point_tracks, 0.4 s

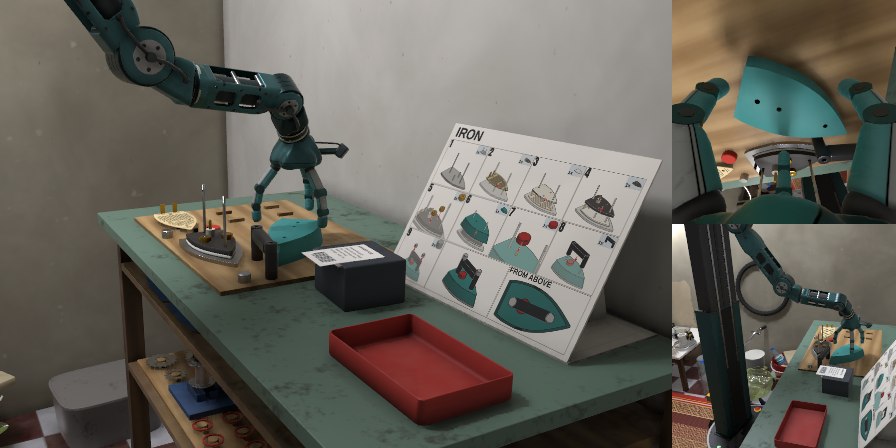R -78 -22 1450, -1 96 26, -30 25 -92, 135, tips 0 -76 153, 65 38 152, -66 38 153. Base. Camera 440, 1 -96 -26
0: (294.9, 151.0, 1.418)
1: (308.5, 202.9, 1.521)
2: (280.6, 221.6, 1.378)
3: (0.000, -0.076, 0.153)
4: (0.065, 0.038, 0.152)
5: (-0.066, 0.038, 0.153)
base: (0.000, 0.000, 0.000)

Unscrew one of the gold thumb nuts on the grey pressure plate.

0: (252.3, 127.9, 1.386)
1: (266.6, 184.3, 1.473)
2: (239.2, 197.4, 1.361)
3: (0.000, -0.064, 0.152)
4: (0.047, 0.028, 0.152)
5: (-0.049, 0.028, 0.153)
